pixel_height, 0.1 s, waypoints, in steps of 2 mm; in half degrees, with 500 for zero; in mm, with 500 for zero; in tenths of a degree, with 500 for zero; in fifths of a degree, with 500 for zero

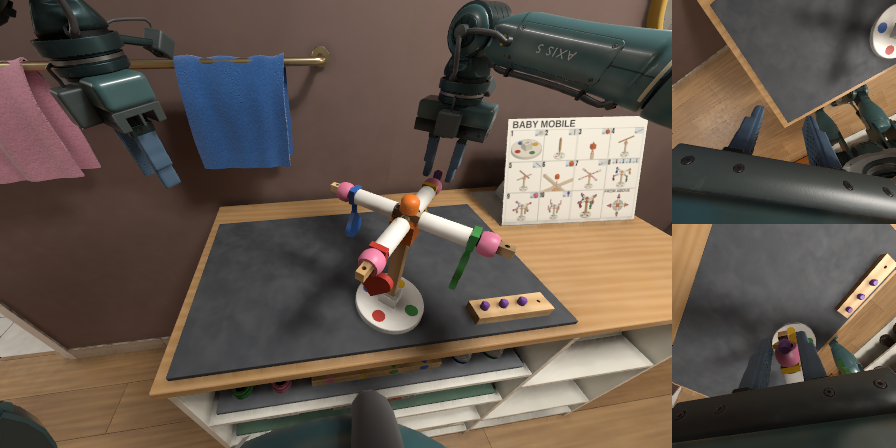R 191 221 430, -1 100 0, 82 0 -58, 30. L -244 163 319, 5 100 8, 80 1 -60, 48. Base. Head 7 39. Camera 1323, 0 63 78, 100 0 0

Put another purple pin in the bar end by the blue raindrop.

R443158564499500500500 L158170580499499500500 B500500500 E499500
